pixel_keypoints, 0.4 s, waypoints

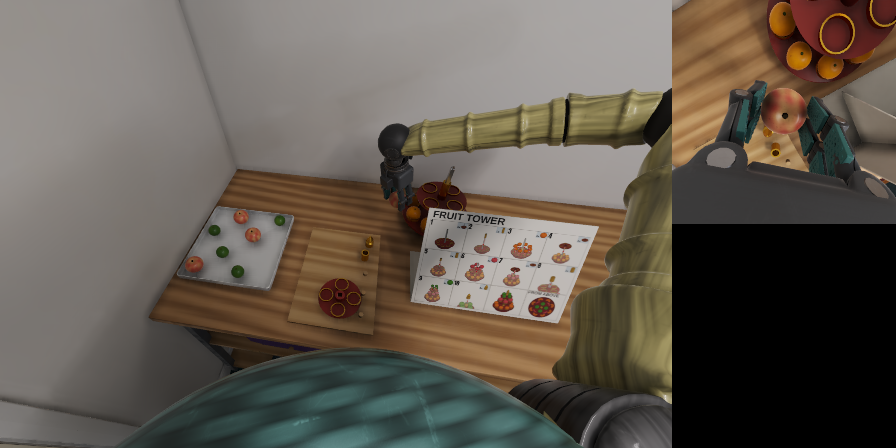R 194 -84 891, 20 51 83, 59 62 -52, 52. Base. Head -13 50. Camera 818, 0 -65 -76

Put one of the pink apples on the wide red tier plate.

R595405503584436500599453506 B500500500
